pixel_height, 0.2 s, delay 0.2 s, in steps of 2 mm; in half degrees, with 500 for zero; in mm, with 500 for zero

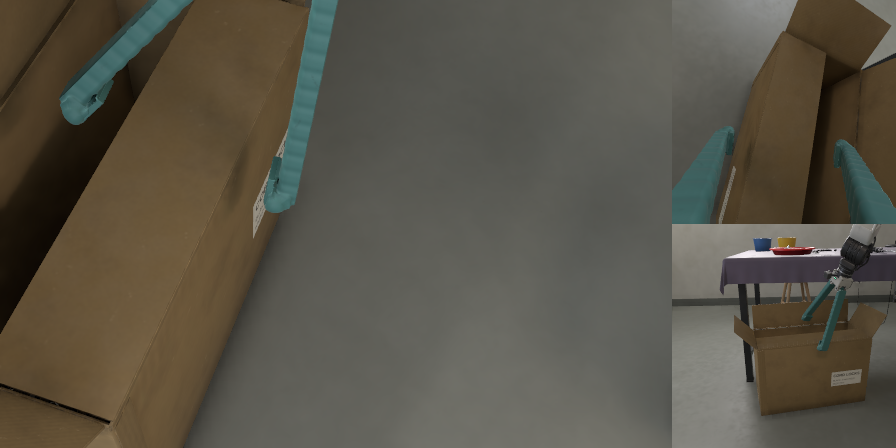R -95 690 508, -39 90 -17, -91 -36 19, 190. Camera 1094, 8 85 53, 100 -9 0

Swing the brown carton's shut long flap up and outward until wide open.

R166188160500500501500
